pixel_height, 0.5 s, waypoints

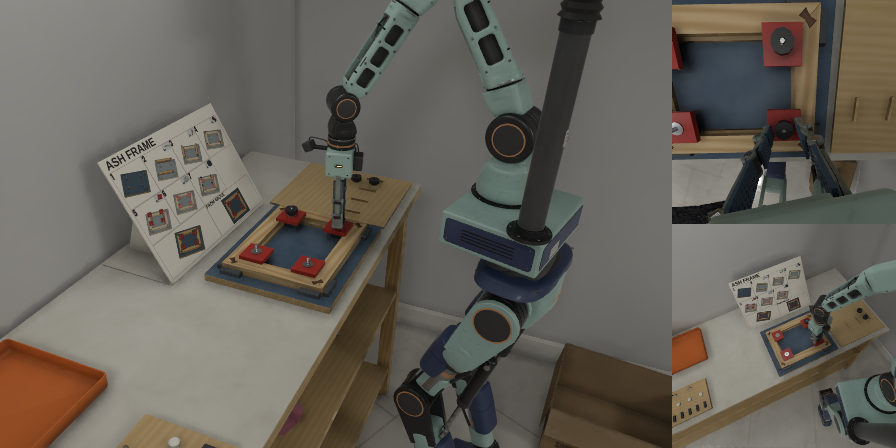R 31 702 1252, 0 100 1, 12 -1 99, 38. Base. Camera 772, 2 50 86, 100 -4 0

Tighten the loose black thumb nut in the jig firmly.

R338214070499595501487 B500500500
